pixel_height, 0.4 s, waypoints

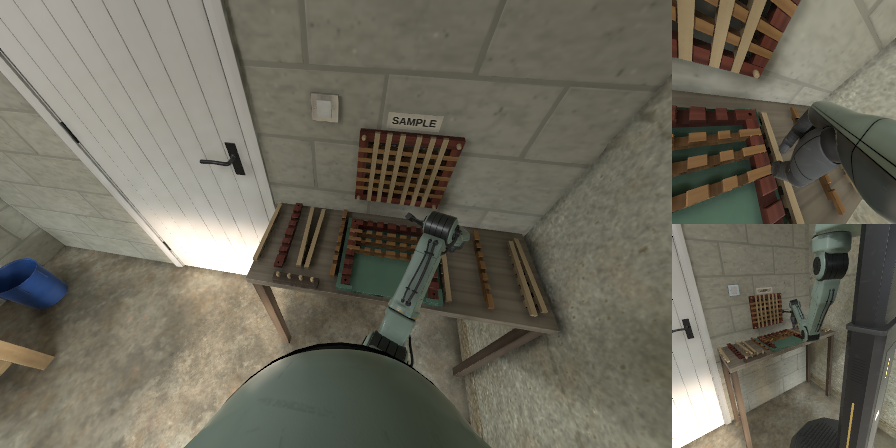R 354 708 500, 2 100 2, 81 -3 58, 7, tips 20 37 149, 21 75 150, 8 53 90, -13 48 80. Base. Head 1 49. Camera 796, 0 76 66, 100 0 0

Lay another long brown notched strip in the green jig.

R470252086499558499501t500500500i499500500m500500500r500500500 B500500500 E500501
